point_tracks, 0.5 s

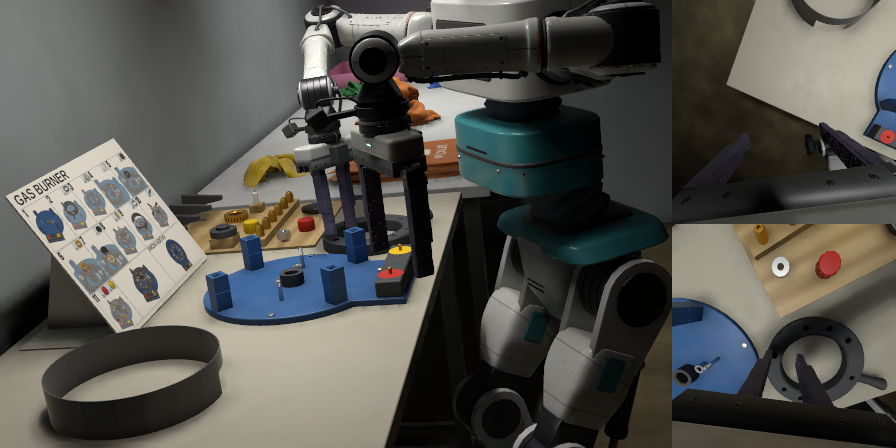R 9 2 1941, 18 97 18, 73 -25 64, 43. L 84 39 1311, 14 95 28, -36 -21 91, 128. Base. Camera 587, -14 -95 -28
0: (328.6, 163.8, 1.919)
1: (327.8, 228.4, 1.921)
2: (351.3, 220.2, 1.961)
10: (388.2, 164.1, 1.278)
11: (376.9, 239.7, 1.378)
12: (424.2, 266.8, 1.244)
base: (0.000, 0.000, 0.000)

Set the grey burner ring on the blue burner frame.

0: (327.7, 167.6, 1.894)
1: (321.6, 232.3, 1.908)
2: (348.0, 224.3, 1.942)
10: (388.2, 164.0, 1.277)
11: (376.8, 239.6, 1.378)
12: (424.1, 266.8, 1.244)
